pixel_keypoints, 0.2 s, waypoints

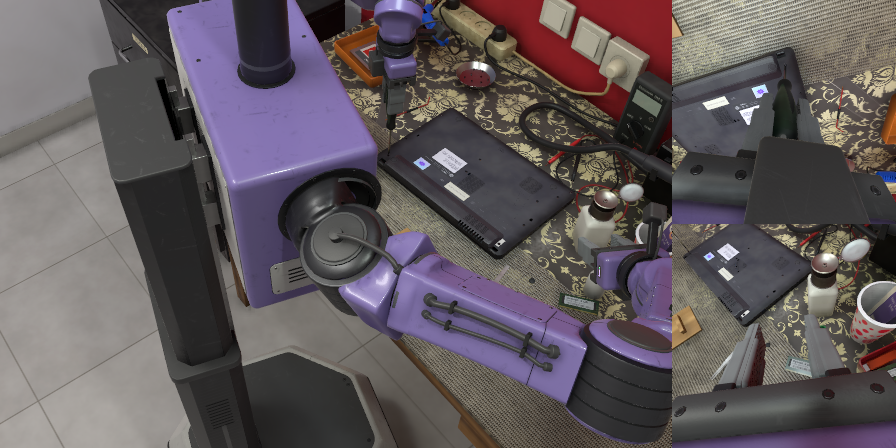R 411 34 1150, -8 -27 96, 99 -9 6, 42. L 106 -228 1380, 1 63 78, -22 -76 62, 23. Base. Camera 1096, -1 -63 -78

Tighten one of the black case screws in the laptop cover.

R798570500 L559239500551313493560319507 B500500500
